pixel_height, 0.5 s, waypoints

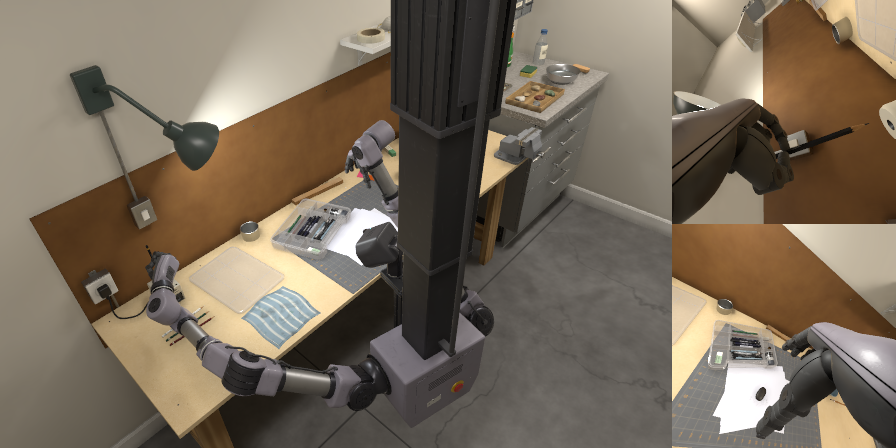R 11 924 1386, 0 100 0, -51 0 86, 96, tips 15 -12 123, 26 105 124, 5 106 125, -16 106 122, -40 102 103. L -651 1034 1151, -77 3 63, -60 28 -75, 0, tips 15 -37 108, 21 -51 110, 5 -45 63, -12 -43 56, -28 -40 51. Base. Camera 1293, -4 63 78, 100 7 0

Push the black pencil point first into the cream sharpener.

R358176369 L149248236493502502501t501491496i499510492m500500500r500500500l500500500 B500500500
